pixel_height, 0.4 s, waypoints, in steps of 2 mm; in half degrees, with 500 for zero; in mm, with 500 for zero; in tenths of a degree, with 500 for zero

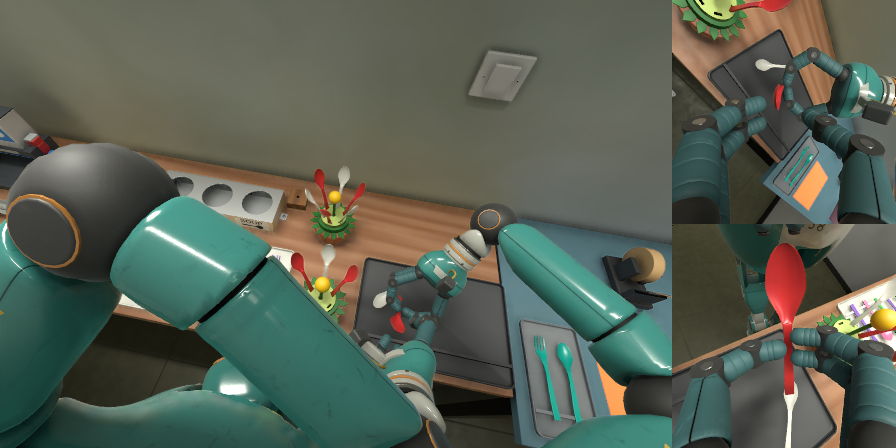R 148 568 169, -59 67 -46, -76 -26 59, 3, tips 0 -7 129, 12 14 130, -12 13 130. L 128 489 110, 24 77 60, 61 -59 52, 35, tips 0 27 145, 12 -26 146, -12 -26 147. Base. Camera 1588, 4 84 54, 100 -5 0

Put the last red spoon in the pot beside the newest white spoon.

R398312510500500500497t500504496i500497499m500497499 L401334549500500500501t500501500i500499500m500500500 B489504500
